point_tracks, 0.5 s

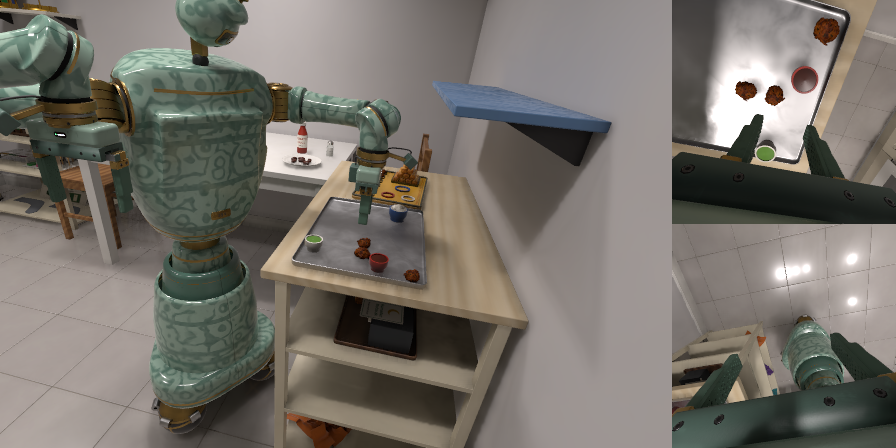R -394 -41 553, -9 89 44, -98 -15 11, 110. L 67 -24 803, -8 89 44, -20 42 -88, 50. Base. Camera 460, 8 -89 -44
0: (71.3, 121.2, 0.500)
1: (127.3, 203.3, 0.546)
2: (53.9, 192.1, 0.560)
10: (370.3, 163.0, 0.749)
11: (361.8, 219.1, 0.772)
12: (365.7, 207.1, 0.834)
base: (0.000, 0.000, 0.000)

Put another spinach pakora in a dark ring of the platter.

0: (71.3, 121.4, 0.500)
1: (127.4, 203.5, 0.546)
2: (54.0, 192.3, 0.560)
10: (408.0, 193.2, 0.730)
11: (398.1, 249.8, 0.752)
12: (399.3, 235.2, 0.814)
